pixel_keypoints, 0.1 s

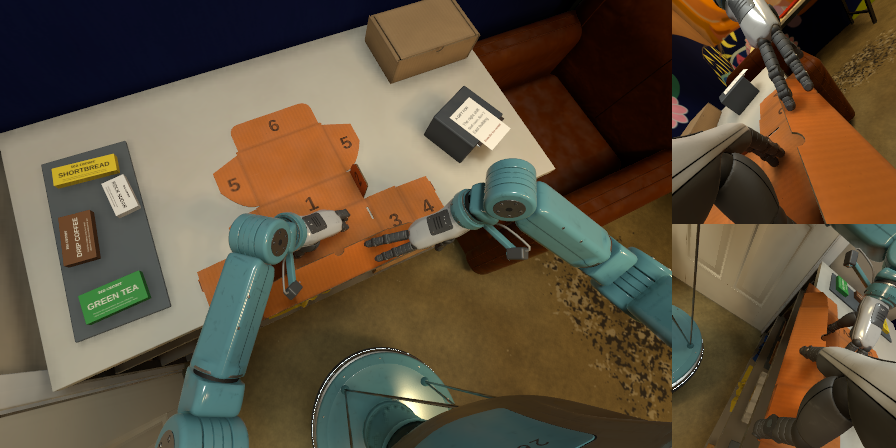R 177 41 688, 15 27 95, -97 21 10, 96, tips 24 25 125, 27 143 97, -5 157 96. L -30 31 715, -8 28 96, -82 53 -22, 95, tips 16 8 123, 21 -104 125, 6 -100 126. Base. Camera 1454, 8 -32 -95

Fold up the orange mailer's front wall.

R612526480635541478575554485t500499500i500502497m500491511 L487503524462550516504508519t503497500i499501500m499503502 B500500500
